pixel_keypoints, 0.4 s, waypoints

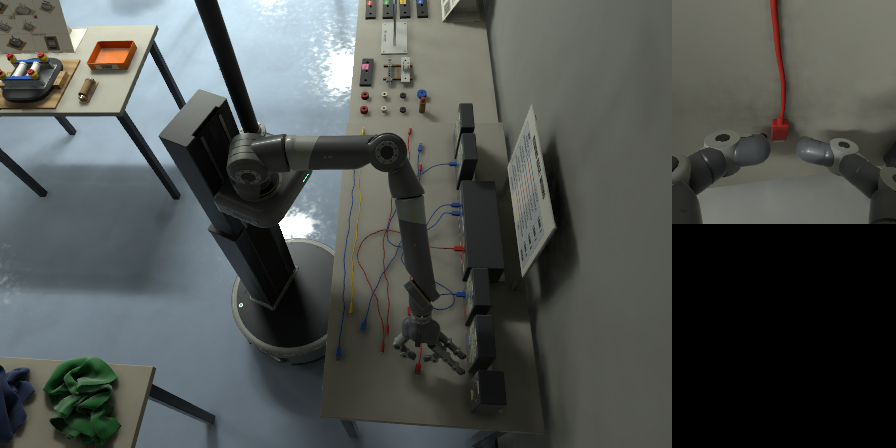R 261 420 1444, 8 84 53, 95 9 -28, 21, tips 0 -23 157, 30 125 157, 0 21 160, -30 125 157. Base. Camera 1507, -8 -51 -86

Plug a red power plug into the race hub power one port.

R583665514575704515590708513t500500500i500500500m500500500r500500500 B500500500
